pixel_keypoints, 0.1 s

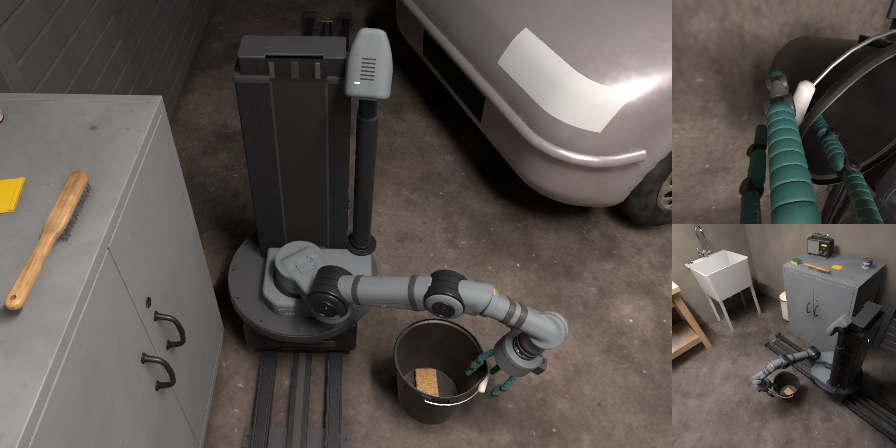R 390 406 1466, -27 58 77, -76 36 -54, 70. Base. Camera 1539, 0 -68 -73

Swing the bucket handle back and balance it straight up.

R665706507652721505633744508 B500500500
